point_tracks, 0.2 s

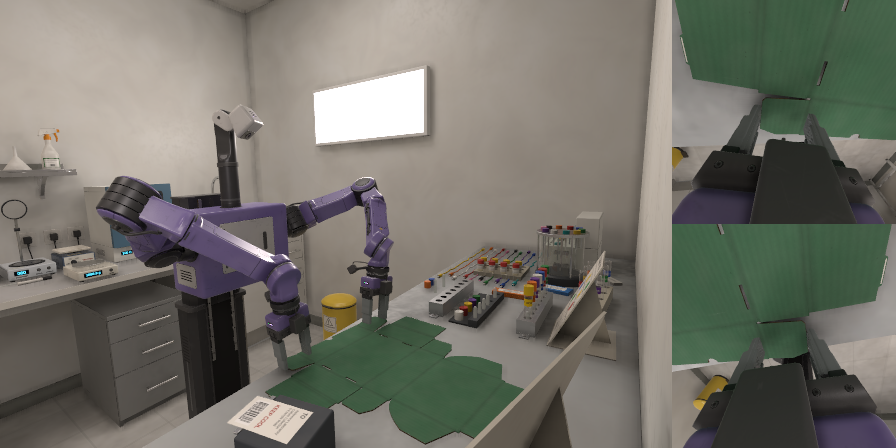R -99 317 878, 13 96 23, -70 25 -67, 62. L 116 277 1089, -5 100 5, -71 0 -71, 62. Base. Camera 1262, -4 -99 -14
0: (285.6, 309.4, 0.851)
1: (306.6, 346.6, 0.906)
2: (280.1, 363.6, 0.851)
10: (376.1, 276.0, 1.083)
11: (364.8, 318.5, 1.060)
12: (382.4, 313.5, 1.118)
base: (0.000, 0.000, 0.000)

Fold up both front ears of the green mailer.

0: (266.4, 303.9, 0.849)
1: (298.2, 328.6, 0.923)
2: (275.6, 352.2, 0.878)
10: (374.3, 267.2, 1.123)
11: (356.1, 303.7, 1.076)
12: (372.0, 307.7, 1.131)
